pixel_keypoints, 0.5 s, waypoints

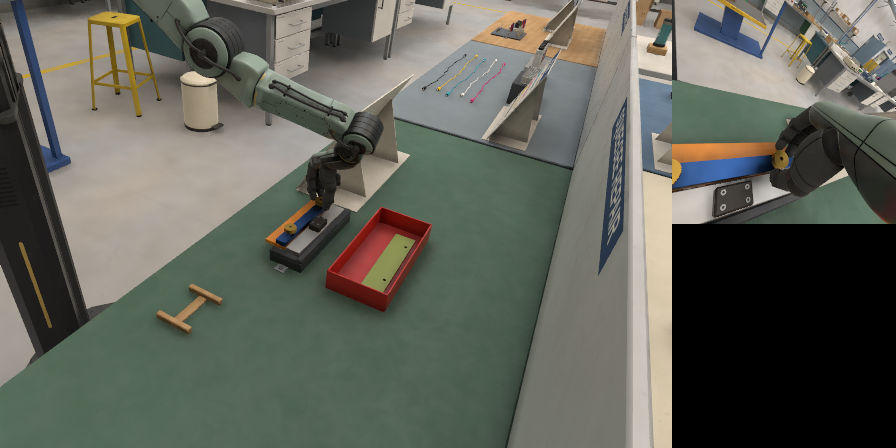R -36 -64 1193, -10 81 58, -42 -56 72, 30, tips 19 31 148, 30 81 150, 8 80 150, -14 48 79. Base. Camera 712, 10 -81 -57

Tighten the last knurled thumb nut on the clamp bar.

R489396500488466503482454497t501505500i500493500m500494500r500500499 B500500500
